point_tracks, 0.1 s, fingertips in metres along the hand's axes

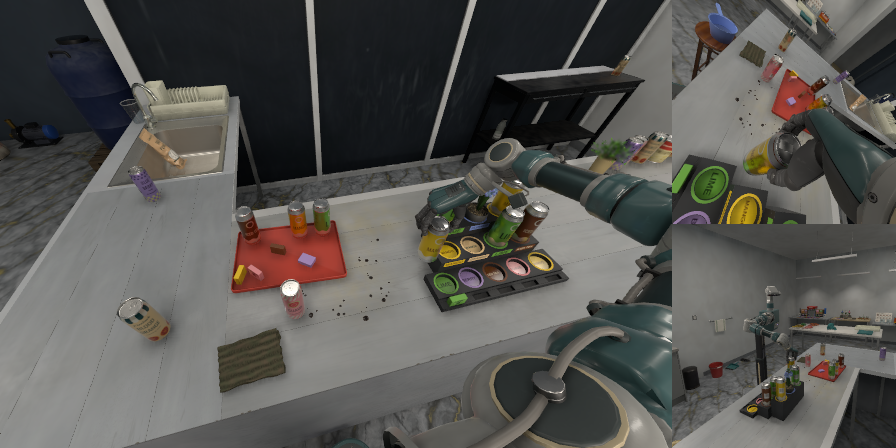R 265 12 679, 0 69 72, -100 3 -2, 51, tips 16 13 124, 24 79 125, 6 78 125, -10 43 56, -22 42 51. Base. Head -28 46. Camera 718, 0 -69 -72
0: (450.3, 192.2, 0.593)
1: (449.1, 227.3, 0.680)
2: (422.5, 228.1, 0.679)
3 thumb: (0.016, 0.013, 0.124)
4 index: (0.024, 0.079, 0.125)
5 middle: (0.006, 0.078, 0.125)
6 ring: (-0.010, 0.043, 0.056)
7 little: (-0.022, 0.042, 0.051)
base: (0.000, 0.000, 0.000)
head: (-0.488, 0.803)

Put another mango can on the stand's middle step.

0: (467.3, 186.0, 0.610)
1: (461.4, 220.8, 0.698)
2: (441.0, 221.9, 0.696)
3 thumb: (0.017, 0.035, 0.120)
4 index: (0.023, 0.067, 0.124)
5 middle: (0.006, 0.066, 0.122)
head: (-0.491, 0.803)
